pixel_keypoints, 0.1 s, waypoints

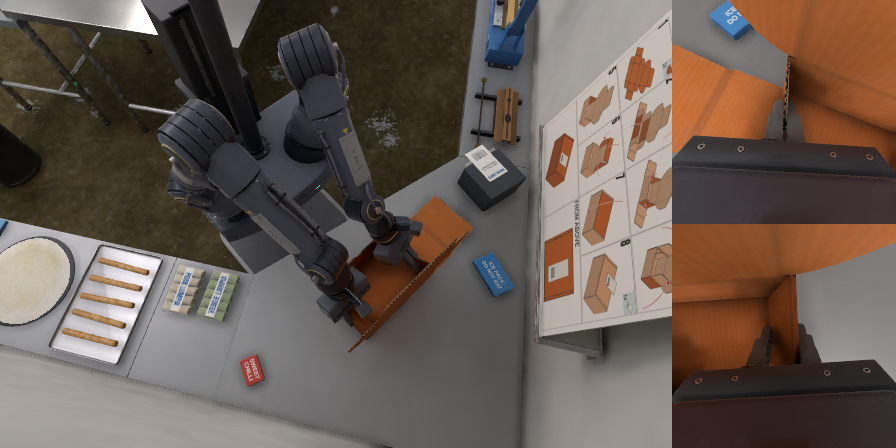R 43 211 896, 28 63 72, -71 64 -29, 29. L 195 96 946, 60 59 53, -49 80 -34, 2. Base. Camera 948, -2 -41 -91

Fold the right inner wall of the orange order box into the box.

R500602498521629499510646504 L551518503576565502579557500 B500500500
